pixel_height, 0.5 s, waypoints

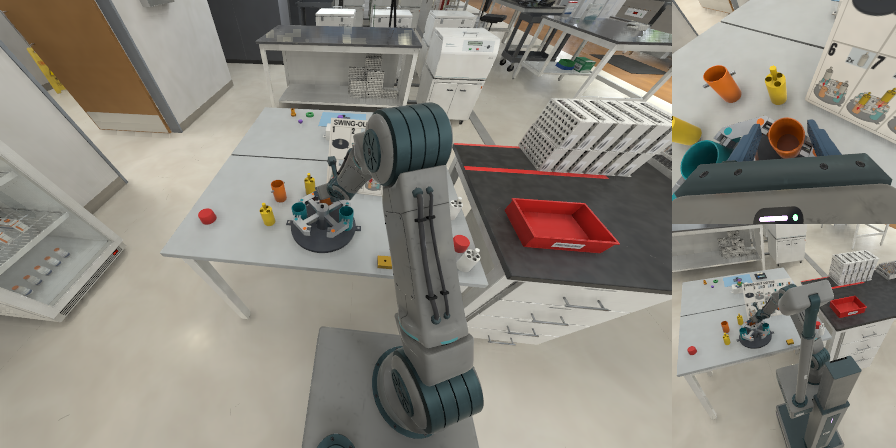R -42 579 655, -33 67 66, 89 0 45, 66. Base. Head 6 50. Camera 690, 0 77 64, 100 0 0

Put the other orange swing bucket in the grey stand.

R299179143493495497500 B500500500
